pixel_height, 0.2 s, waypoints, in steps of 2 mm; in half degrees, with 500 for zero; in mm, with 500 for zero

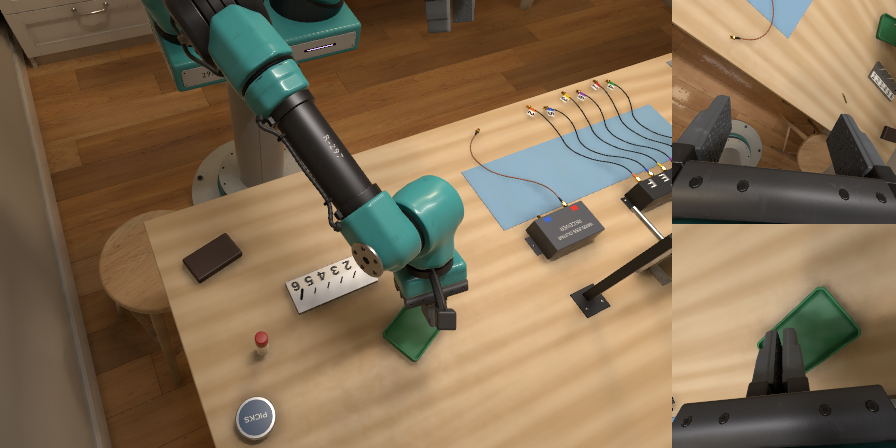R 217 661 248, 28 88 -38, -94 17 -29, 4. L 256 492 732, 23 84 -50, -61 -27 -74, 94. Camera 1546, 9 85 51, 100 -10 0

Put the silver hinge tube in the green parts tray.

R431312440500500500497 L451019527
